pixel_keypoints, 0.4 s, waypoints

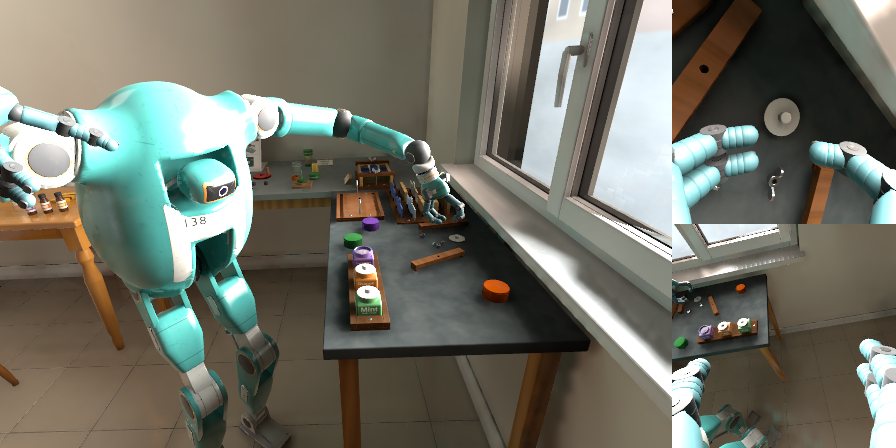R -328 -76 439, 80 53 28, -6 53 -85, 126, tips 0 -75 146, 12 74 147, -12 74 147. L 345 -6 1086, 47 85 24, 54 -6 -84, 39, tips 0 28 129, 12 -28 130, -12 -28 130. Base. Camera 523, -5 -91 -41

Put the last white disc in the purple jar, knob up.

R136316500 L618462504623520525610514512t500499500i500502500m500501500 B500500500
